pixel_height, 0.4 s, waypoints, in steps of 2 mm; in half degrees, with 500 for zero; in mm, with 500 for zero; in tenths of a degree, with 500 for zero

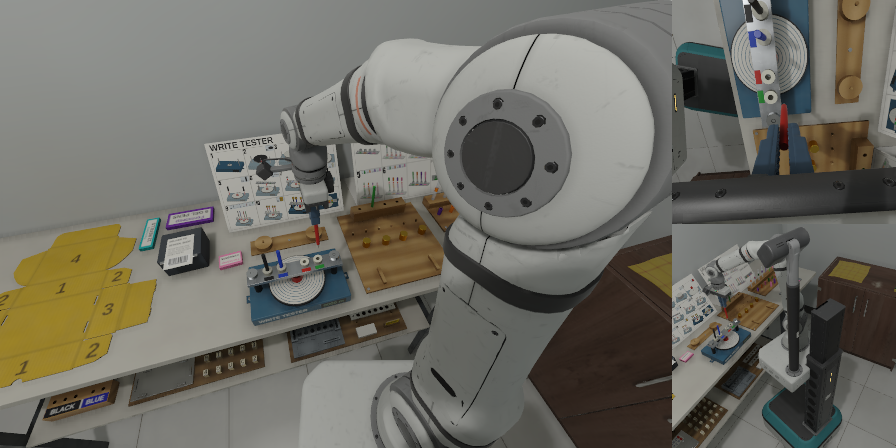R -50 436 423, 1 100 0, -27 0 96, 8. Base. Camera 1544, 0 74 68, 100 0 0

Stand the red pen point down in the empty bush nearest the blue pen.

R298226554499499501497 B500500500
